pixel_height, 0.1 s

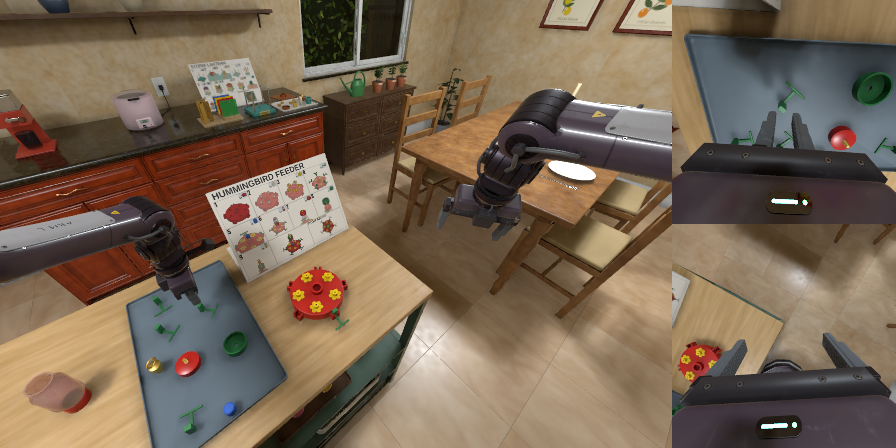R 305 397 431, 9 96 28, 95 1 -32, 110. L -384 602 384, 0 100 0, 58 0 -81, 22. Base. Camera 681, 0 66 75, 100 0 0

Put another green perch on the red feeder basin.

R467228283 L193295079500466500500
